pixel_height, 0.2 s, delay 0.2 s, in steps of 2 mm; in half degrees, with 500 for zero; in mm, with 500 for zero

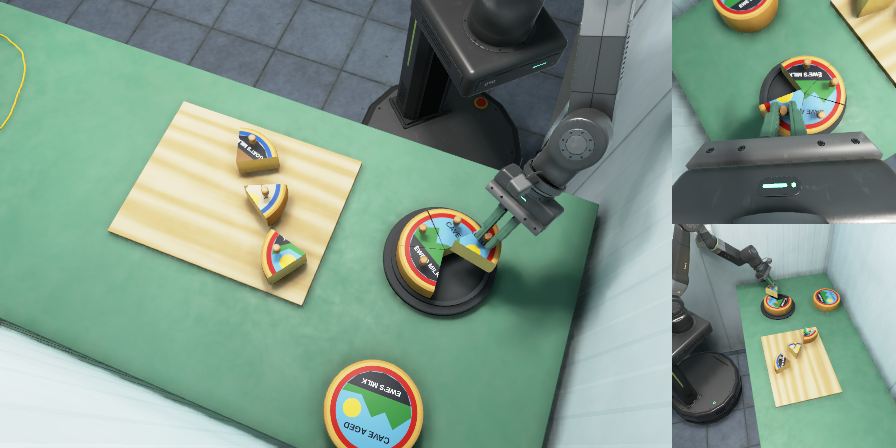R 257 861 331, -43 82 -37, -64 1 77, 13. Camera 1826, 0 92 38, 100 0 0

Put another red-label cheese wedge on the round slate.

R478244462500500500498
